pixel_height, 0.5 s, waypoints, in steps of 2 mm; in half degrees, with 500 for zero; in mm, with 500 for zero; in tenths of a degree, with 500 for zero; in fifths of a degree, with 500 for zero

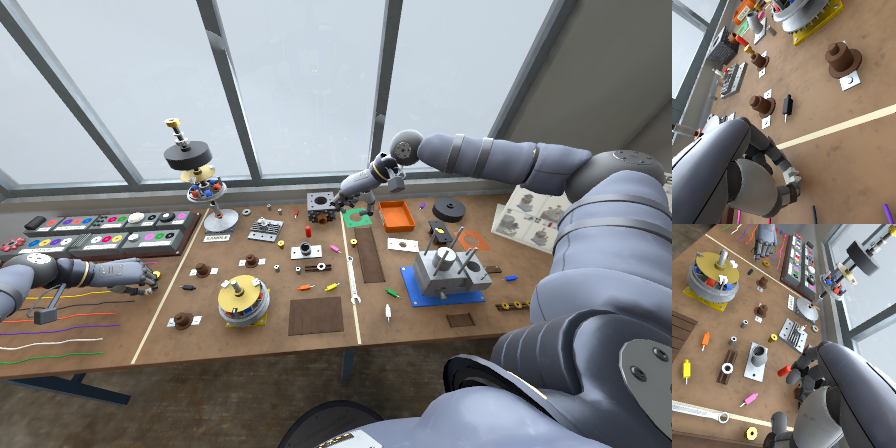R 45 416 453, 0 100 0, -98 0 18, 20, tips 17 22 106, 17 72 108, 6 43 74, -10 40 66, -21 39 60. L -543 589 322, -8 99 15, -89 0 -46, 5, tips 15 -33 125, 15 -62 126, 6 -43 74, -10 -40 66, -22 -39 59. Base. Head -24 45. Camera 1388, 0 71 71, 100 0 0

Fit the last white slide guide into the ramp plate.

R352213486500500500501t500500500i500501500m500500499r500500499l500500499 L144287404500501500495t501489496i502512496m500500496r500500496l502500496 B500500500
